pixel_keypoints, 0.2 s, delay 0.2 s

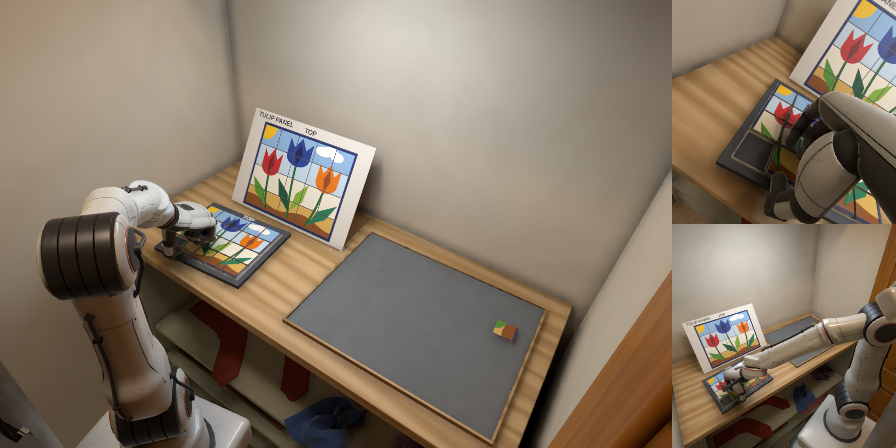R -406 61 1233, -16 72 67, 47 -54 69, 27, tips 23 33 155, 23 100 156, 9 62 105, -14 58 92, -30 56 83. Base. Camera 858, 4 -78 -62

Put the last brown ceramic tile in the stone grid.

R350479494344536492359520497t500498502i500502502m500500501r500500502l501500500
